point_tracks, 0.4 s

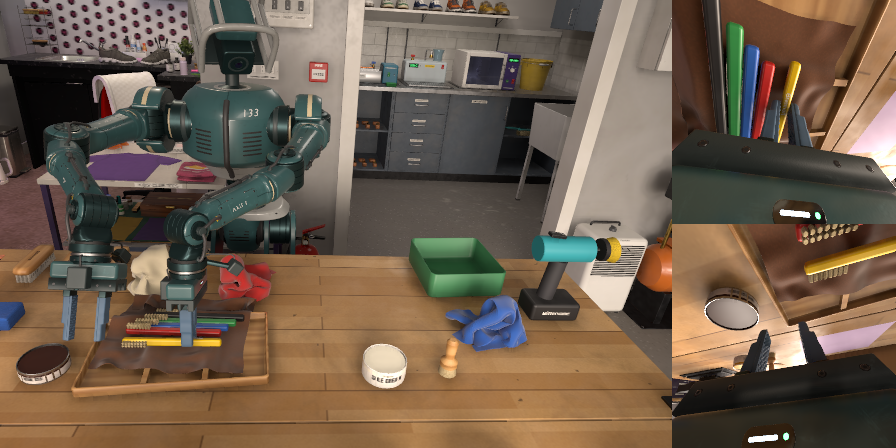R -429 186 785, -4 100 -8, 100 4 5, 40. L -274 210 856, -5 98 20, 6 20 -98, 13. Base. Camera 604, 6 -90 -43
0: (89.5, 261.5, 0.795)
1: (65.3, 331.5, 0.784)
2: (101.5, 332.7, 0.787)
10: (186.7, 274.3, 0.832)
11: (185.6, 339.9, 0.841)
12: (190.1, 332.2, 0.872)
base: (0.000, 0.000, 0.000)

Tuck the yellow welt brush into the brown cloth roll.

0: (89.4, 261.6, 0.795)
1: (65.3, 331.6, 0.784)
2: (101.5, 332.8, 0.786)
10: (186.8, 272.8, 0.831)
11: (185.8, 337.9, 0.841)
12: (189.6, 331.2, 0.869)
